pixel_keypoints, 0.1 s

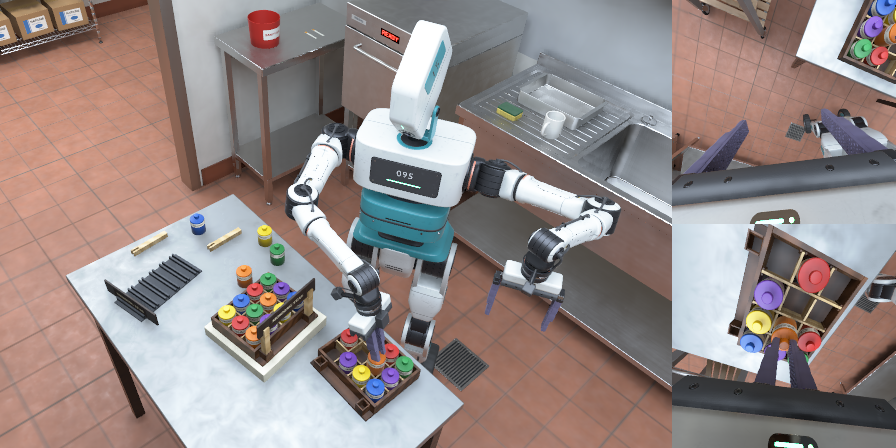R 111 340 1528, 17 80 57, 56 -56 61, 17. L 452 233 1456, -4 72 69, -94 -26 22, 128. Base. Camera 1406, 4 -72 -69

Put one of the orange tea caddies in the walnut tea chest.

R534645503538696506542688499 L690590500
